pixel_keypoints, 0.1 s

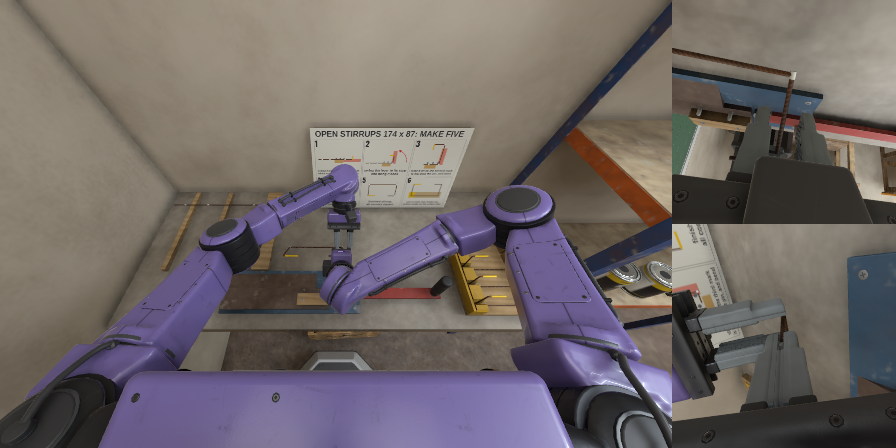R 13 93 655, 0 -19 98, 0 98 19, 3. L 22 78 692, -1 95 32, 100 1 0, 26. Base. Head 0 55. Camera 682, 0 -57 -82

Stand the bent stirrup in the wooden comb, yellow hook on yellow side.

R504570500504542501503549499 L507473489513529494499529496 B500500500 E500499
